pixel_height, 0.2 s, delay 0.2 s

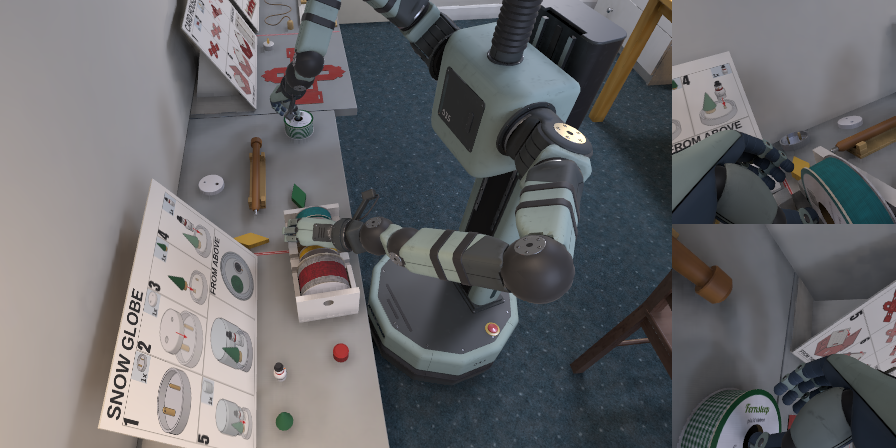R -129 785 1038, 24 94 26, -84 7 53, 39, tips 12 13 105, 18 65 106, 3 65 105, -10 65 102. L -69 759 608, -33 77 55, 94 31 12, 38, tips 12 -14 104, 17 -64 106, 3 -64 105, -10 -65 102. Base. Camera 839, 0 77 63, 100 0 0

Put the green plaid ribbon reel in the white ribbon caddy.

R290116039501500500500t500500500i500500500m500499500r500500500 L302228080500500500501t499501500i500500500m500501500r500500500 B500500500
